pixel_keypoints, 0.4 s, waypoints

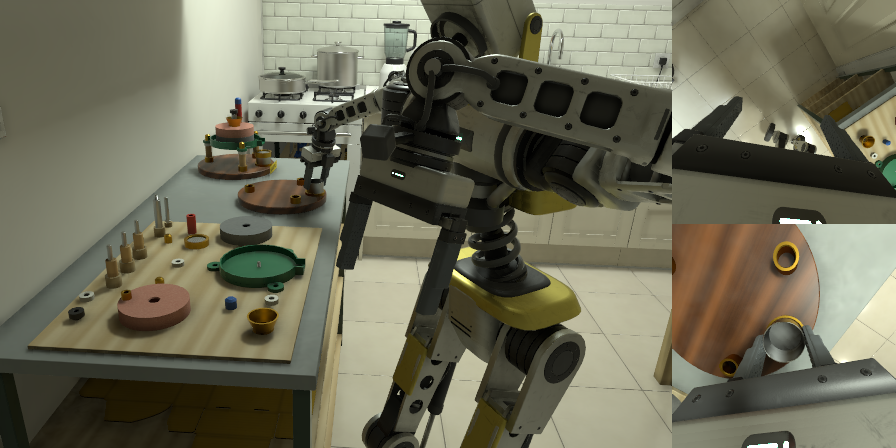R -63 -123 1710, -19 82 54, 76 -23 61, 51. L 50 56 579, -26 95 17, -62 -30 72, 110. Base. Camera 575, 2 -93 -37

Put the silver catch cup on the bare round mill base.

R485386501468443498489436503 L582411501508547501595617502 B500500500
